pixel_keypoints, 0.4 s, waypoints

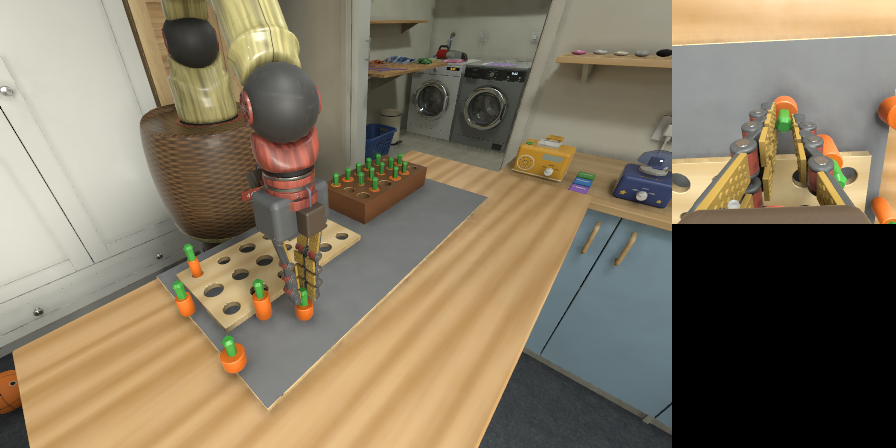R -56 102 478, 1 84 55, -68 41 -61, 15. Camera 419, -2 -83 -55

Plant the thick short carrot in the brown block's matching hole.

R458494490469585483459595501
